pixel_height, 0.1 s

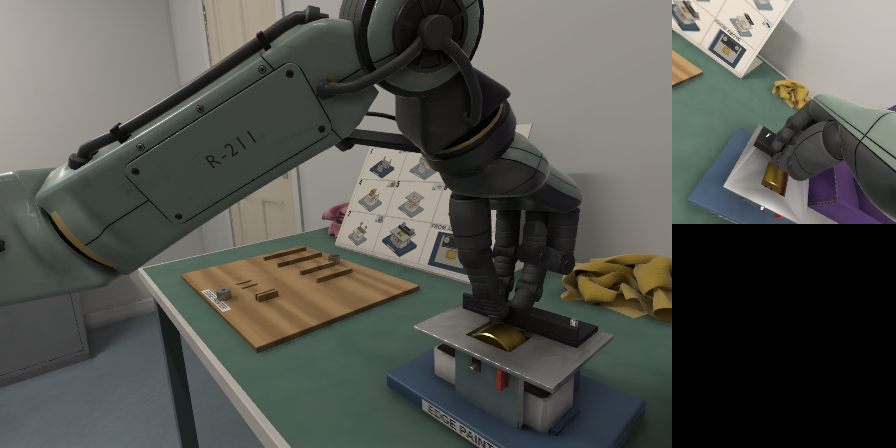R 150 154 338, 6 100 3, 82 -7 56, 0, tips 20 45 148, 31 64 150, 8 64 149, -13 52 68. Camera 251, -1 20 98, 100 7 0

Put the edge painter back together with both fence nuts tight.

R504298097t500499500i500501500m500501500r500500500
